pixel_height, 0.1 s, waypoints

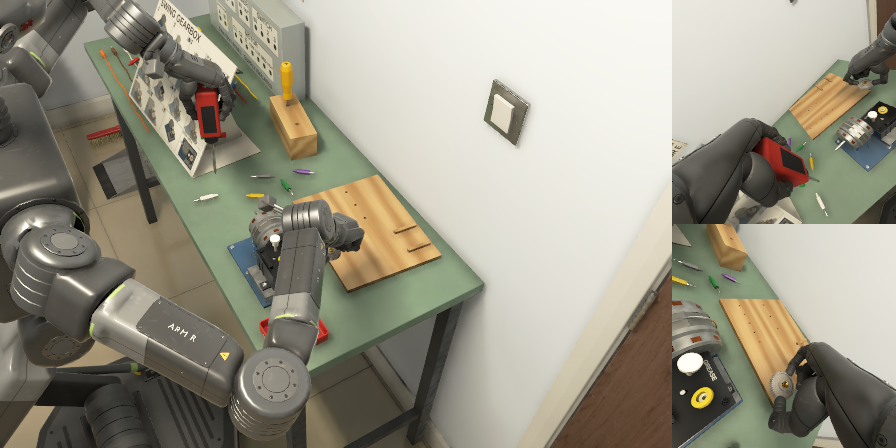R 17 900 774, 1 100 1, 54 -1 84, 19, tips 17 23 107, 17 69 108, 6 45 62, -10 43 56, -22 42 51. L -231 707 967, 0 100 0, -94 0 -33, 35, tips 5 -20 123, 22 -69 125, 6 -72 126, -13 -71 122, -27 -67 109. Base. Camera 992, 2 72 69, 100 -3 0

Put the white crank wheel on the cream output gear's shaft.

R310250111499491501485t501510496i502489495m500500500r500500500l501500501 L209114286500499500486t508462487i499521493m500511497r501506499l500500500 B500499500
